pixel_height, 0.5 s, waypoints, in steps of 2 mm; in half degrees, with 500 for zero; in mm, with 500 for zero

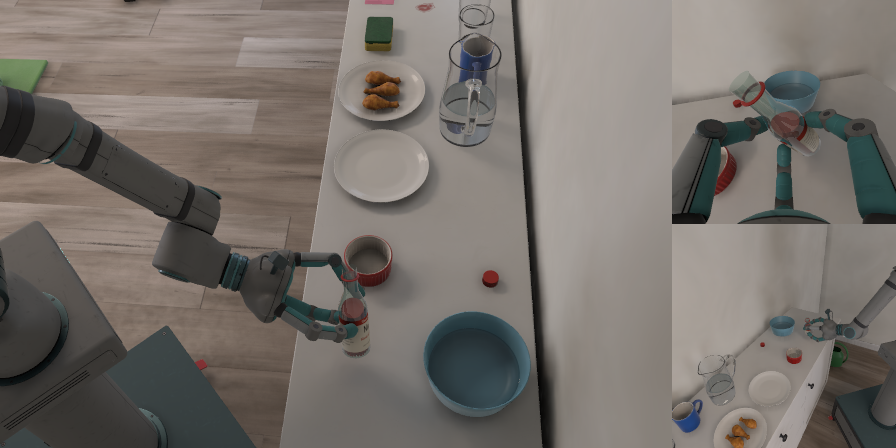R -42 952 499, 91 35 -21, -38 55 -75, 49, tips 0 -32 177, 37 21 179, -24 14 176. Camera 1868, -5 81 58, 100 7 0

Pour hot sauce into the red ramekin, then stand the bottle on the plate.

R362299458476467507485t501506497i483485492m508503497
